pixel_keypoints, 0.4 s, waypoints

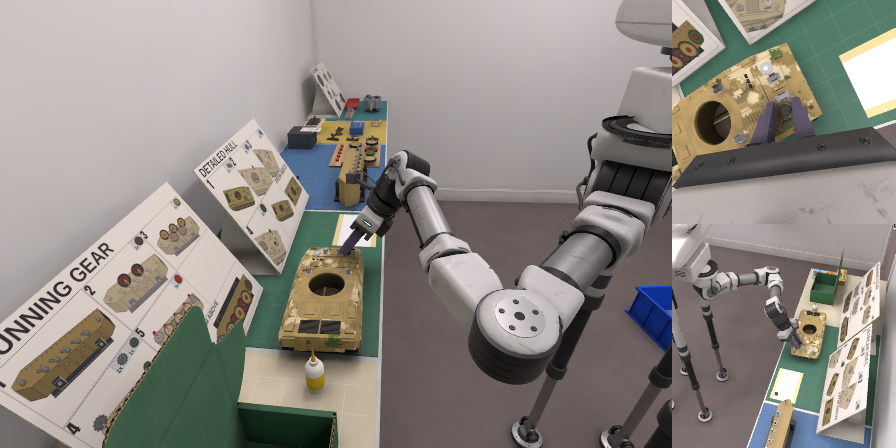R 26 50 815, -52 69 51, 33 -38 86, 22. Camera 528, -4 -86 -50

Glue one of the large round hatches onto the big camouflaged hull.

R542464498507528495514514502
